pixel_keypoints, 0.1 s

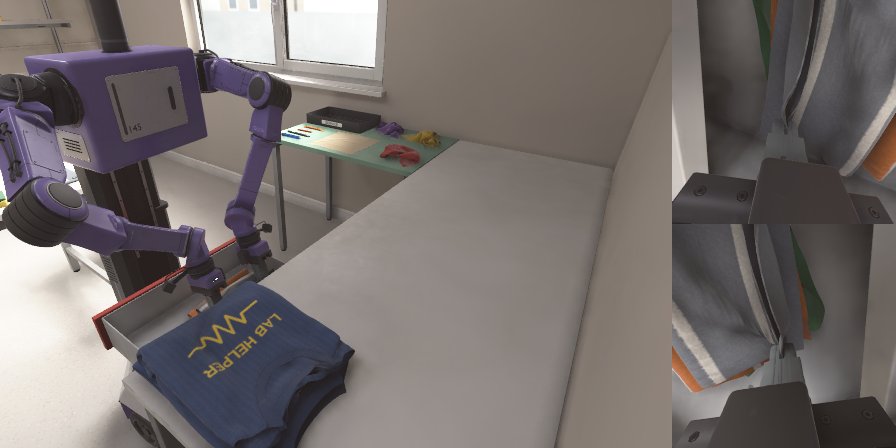R -307 236 992, 26 91 31, 77 0 -64, 3. L -212 167 1107, 26 91 31, -77 0 64, 3. Base. Camera 1416, 0 -86 -50

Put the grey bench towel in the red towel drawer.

R366571502380629504387632499 L413528501425582499428582504
